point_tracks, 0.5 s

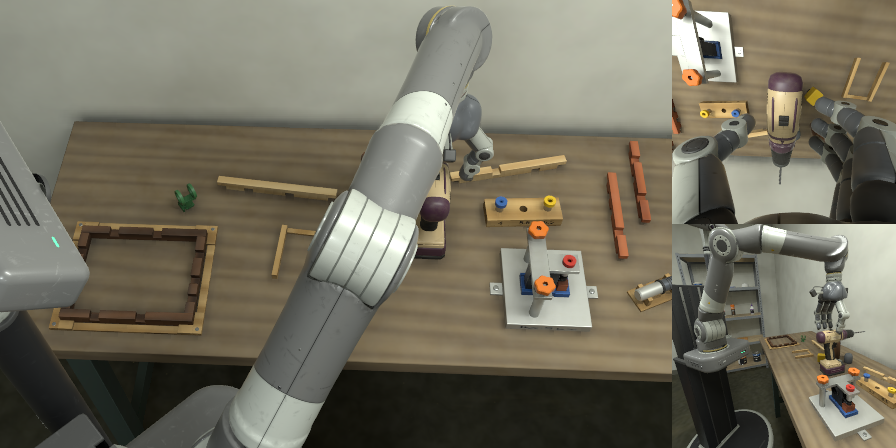R 164 -90 1361, 1 59 81, -100 -3 4, 76, tips 0 -51 176, 30 49 178, 0 48 178, -30 49 178. Base. Camera 1282, -1 -57 -82
0: (442.1, 117.3, 1.264)
1: (464.5, 168.8, 1.359)
2: (405.8, 166.9, 1.363)
3: (0.000, -0.051, 0.176)
4: (0.030, 0.049, 0.178)
5: (0.000, 0.048, 0.178)
6: (-0.030, 0.049, 0.178)
base: (0.000, 0.000, 0.000)

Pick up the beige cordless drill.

0: (439.7, 134.2, 1.294)
1: (461.8, 183.2, 1.390)
2: (404.5, 181.3, 1.393)
4: (0.030, 0.049, 0.179)
6: (-0.030, 0.049, 0.179)
